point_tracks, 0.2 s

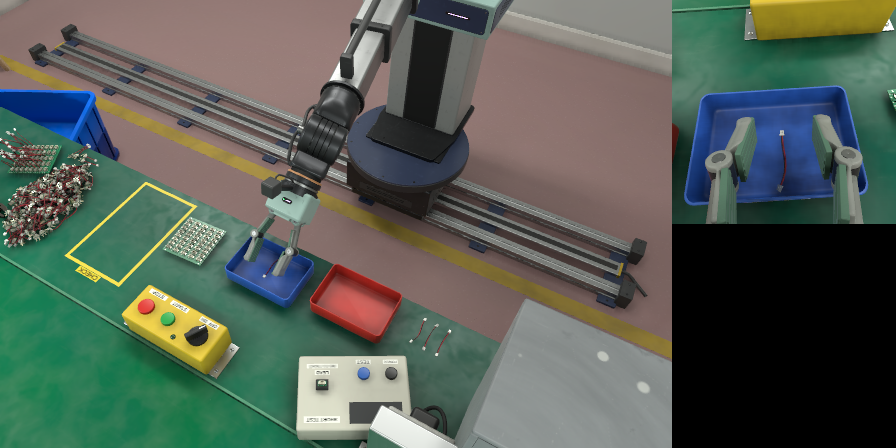R -120 63 916, -42 91 3, -85 -41 33, 47. Camera 786, 0 -63 -78
0: (294.7, 196.6, 0.913)
1: (281.1, 268.5, 0.906)
2: (249.6, 251.7, 0.927)

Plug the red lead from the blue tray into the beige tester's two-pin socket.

0: (295.1, 200.4, 0.922)
1: (272.0, 266.7, 0.920)
2: (259.5, 260.0, 0.929)
